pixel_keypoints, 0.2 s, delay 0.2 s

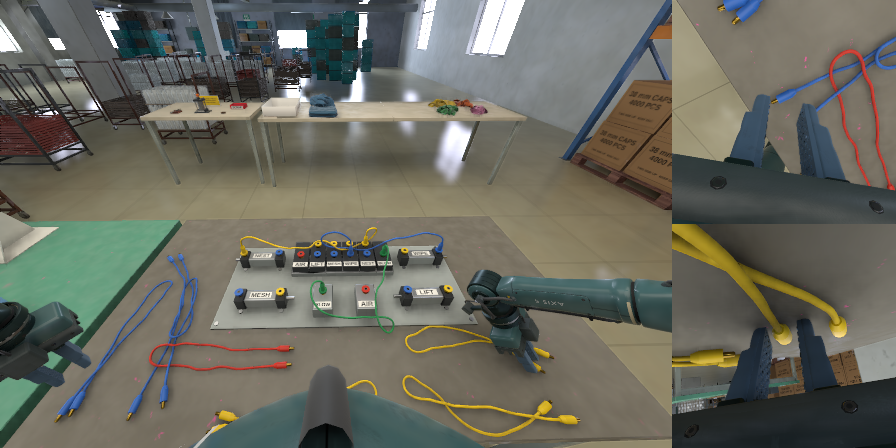R 448 315 516, 55 83 9, 64 -48 60, 22. L -457 248 383, 0 78 63, 62 -50 61, 24. Base. Head -2 39. Camera 585, 0 -78 -63

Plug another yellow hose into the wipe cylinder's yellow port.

R666641503690715503692691503 L169666500 B500500500 E500500
